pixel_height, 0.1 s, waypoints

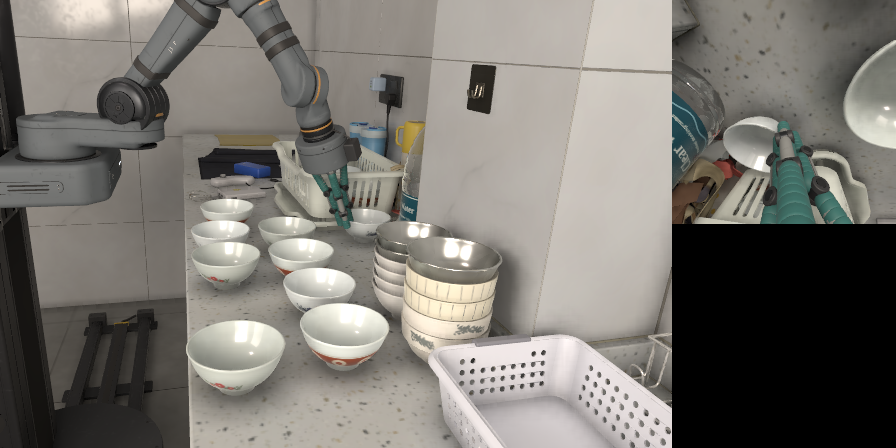R 35 339 1063, 30 93 23, -73 38 -57, 7. Camera 394, 1 31 95, 100 -5 0

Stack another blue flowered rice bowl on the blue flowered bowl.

R344219056500500500493
